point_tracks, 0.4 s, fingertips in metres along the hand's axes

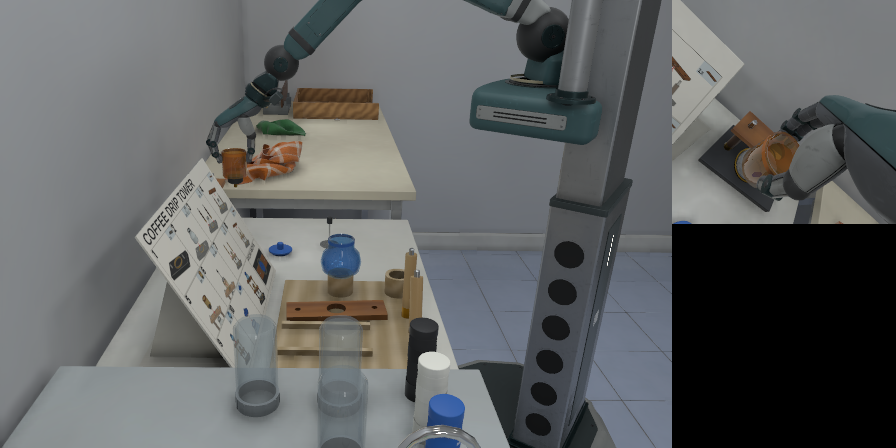R -234 -154 1338, -1 93 37, -100 0 -4, 48, tips 16 14 124, 24 77 125, 6 77 125. Base. Camera 600, 2 -93 -37
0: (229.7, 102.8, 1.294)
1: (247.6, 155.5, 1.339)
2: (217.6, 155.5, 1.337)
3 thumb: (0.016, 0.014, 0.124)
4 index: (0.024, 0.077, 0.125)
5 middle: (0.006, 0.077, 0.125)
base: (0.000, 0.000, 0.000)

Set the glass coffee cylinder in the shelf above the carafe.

0: (200.5, 100.3, 1.323)
1: (215.4, 152.2, 1.368)
2: (192.4, 151.7, 1.367)
3 thumb: (0.016, 0.035, 0.121)
4 index: (0.023, 0.066, 0.123)
5 middle: (0.006, 0.065, 0.122)
